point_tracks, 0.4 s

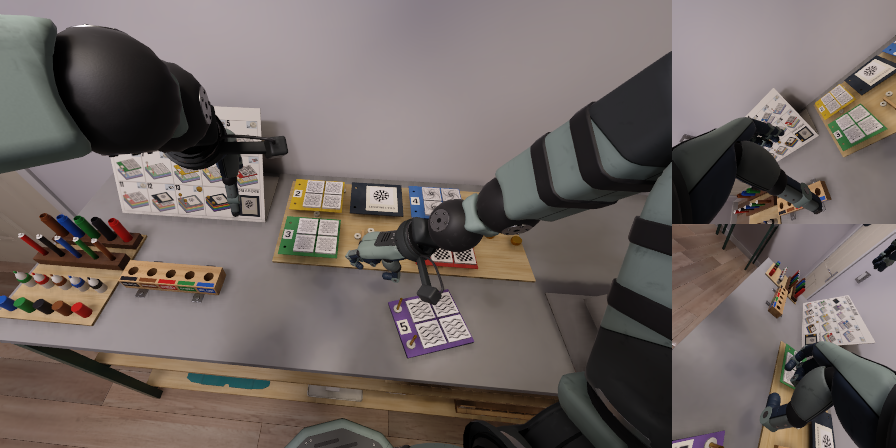R 67 91 553, 1 63 77, -91 -32 27, 23, tips 13 15 90, 14 64 91, 6 37 62, -8 34 55. L -148 -58 440, 0 63 77, 21 76 -62, 81, tips 13 10 103, 18 -89 104, 3 -89 105, -11 -90 102. Base. Camera 1457, 0 -63 -77
0: (378.3, 232.6, 0.460)
1: (382.5, 276.5, 0.547)
2: (360.8, 268.0, 0.559)
3: (0.013, 0.015, 0.090)
4: (0.014, 0.064, 0.091)
5: (0.006, 0.037, 0.062)
6: (-0.008, 0.034, 0.055)
10: (207.8, 107.7, 0.348)
11: (234.5, 208.5, 0.409)
12: (234.5, 162.2, 0.472)
13: (0.013, 0.010, 0.103)
14: (0.018, -0.089, 0.104)
15: (0.003, -0.089, 0.105)
16: (-0.011, -0.090, 0.102)
base: (0.000, 0.000, 0.000)

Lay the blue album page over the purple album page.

0: (388.8, 222.9, 0.483)
1: (390.8, 267.3, 0.569)
2: (370.6, 257.8, 0.583)
4: (0.013, 0.064, 0.091)
5: (0.006, 0.037, 0.061)
10: (207.3, 107.8, 0.347)
11: (234.2, 208.9, 0.408)
12: (234.2, 162.3, 0.471)
